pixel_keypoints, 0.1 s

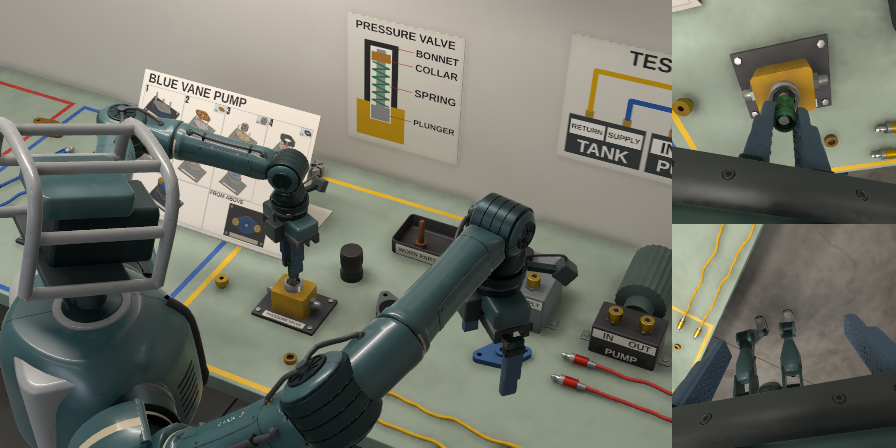R 196 165 1351, 1 79 61, 29 58 -76, 110. L -80 72 1947, 1 79 61, 62 48 -63, 19. Base. Camera 1363, -1 -79 -61

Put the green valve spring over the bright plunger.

R658585500 L453491505459572508453563502 B500500500
